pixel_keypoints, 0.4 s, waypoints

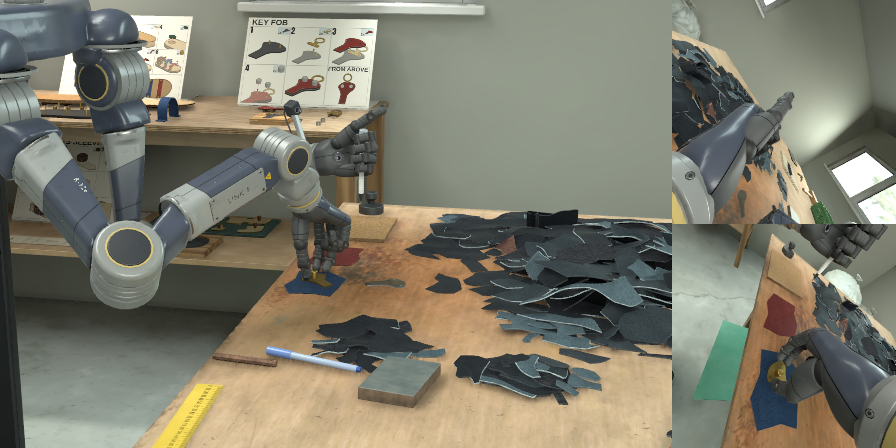R -34 70 1748, 0 97 26, 51 -22 83, 28, tips 15 24 124, 24 67 125, 6 67 125, -10 41 62, -22 40 55. L 50 -142 1838, 21 -3 -98, -97 12 -21, 0, tips 67 -94 80, 23 -48 60, 5 -45 53, -12 -42 47, -30 -45 51. Base. Camera 532, 0 -97 -25

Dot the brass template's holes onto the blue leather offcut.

R490399483484515485498506483t500502500i500501500m500501500r500499505l500499504 L513384500522375500534373500t498499500i500499498m500498499r500498500l500500500 B500500500
